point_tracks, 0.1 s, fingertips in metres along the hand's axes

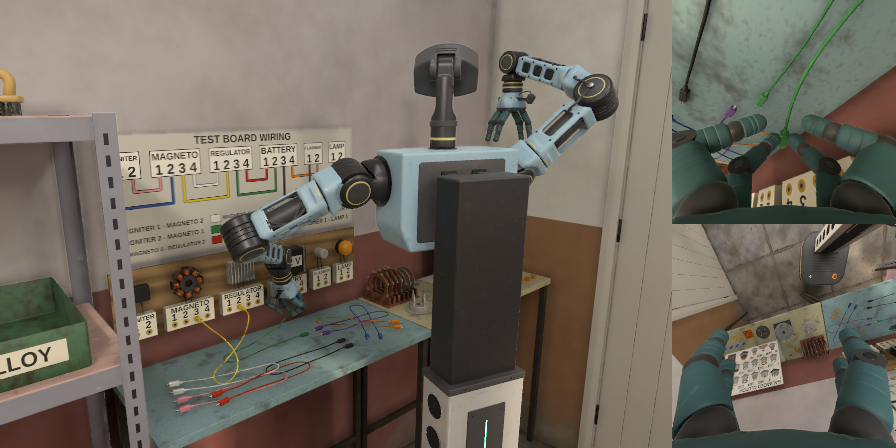R 541 -272 1507, 1 98 21, -93 9 -37, 112, tips 19 -66 131, 19 66 131, -19 66 131, -19 -66 131. L -146 280 1528, 11 84 53, -95 -6 29, 29, tips 19 23 109, 19 -23 109, -19 -11 133, -19 11 133. Base. Camera 692, -1 -98 -22
0: (510.9, 96.1, 1.482)
1: (524.7, 135.4, 1.532)
2: (491.2, 136.3, 1.483)
3 thumb: (0.019, -0.066, 0.131)
4 index: (0.019, 0.066, 0.131)
5 middle: (-0.019, 0.066, 0.131)
6 ring: (-0.019, -0.066, 0.131)
10: (282.5, 282.0, 1.465)
11: (281.6, 310.5, 1.535)
12: (296.0, 312.3, 1.521)
13 thumb: (0.019, 0.023, 0.109)
14 index: (0.019, -0.023, 0.109)
15 middle: (-0.019, -0.011, 0.133)
16 ring: (-0.019, 0.011, 0.133)
base: (0.000, 0.000, 0.000)

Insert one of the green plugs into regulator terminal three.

0: (510.9, 96.1, 1.482)
1: (524.6, 135.4, 1.532)
2: (491.2, 136.3, 1.483)
10: (286.6, 274.8, 1.453)
11: (280.5, 304.5, 1.518)
12: (296.4, 304.1, 1.520)
14 index: (0.019, -0.024, 0.109)
15 middle: (-0.019, 0.006, 0.125)
16 ring: (-0.019, -0.006, 0.125)
